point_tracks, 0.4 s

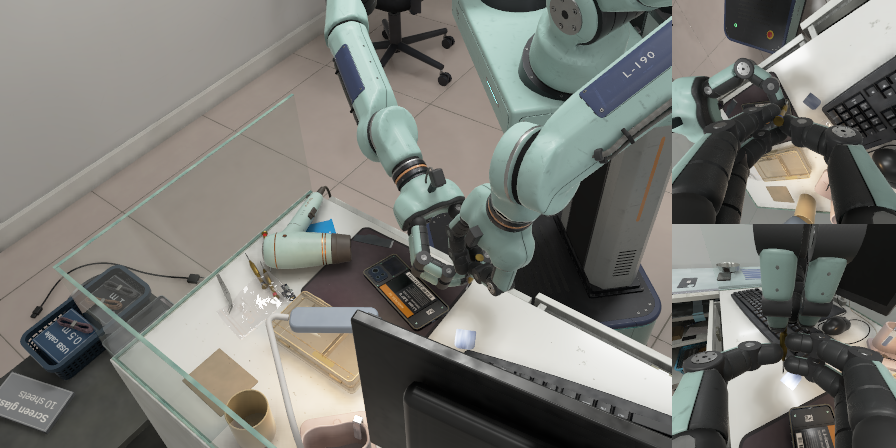R 204 80 975, 42 83 -37, -90 37 -22, 1, tips 0 -13 159, 15 10 160, -15 11 161. L 200 60 928, -4 43 90, 42 83 -37, 0, tips 0 5 173, 15 -14 179, -15 -6 176. Camera 886, -11 -70 -71
0: (431.5, 210.7, 1.020)
1: (475.3, 272.6, 0.977)
2: (463.5, 278.0, 0.973)
3: (0.000, -0.013, 0.159)
4: (0.015, 0.010, 0.160)
5: (-0.015, 0.011, 0.161)
10: (495.8, 229.8, 0.820)
11: (476.8, 270.3, 0.924)
12: (469.9, 258.6, 0.932)
13: (0.000, 0.005, 0.173)
14: (0.015, -0.014, 0.179)
15: (-0.015, -0.006, 0.176)

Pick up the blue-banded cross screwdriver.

0: (431.6, 210.5, 1.020)
1: (478.7, 271.0, 0.979)
2: (460.2, 279.3, 0.972)
3: (0.000, -0.020, 0.159)
4: (0.015, 0.019, 0.160)
5: (-0.015, 0.019, 0.161)
10: (495.9, 229.7, 0.819)
11: (476.8, 270.4, 0.924)
12: (469.9, 258.7, 0.931)
13: (0.000, -0.010, 0.164)
14: (0.015, 0.001, 0.174)
15: (-0.015, -0.003, 0.175)
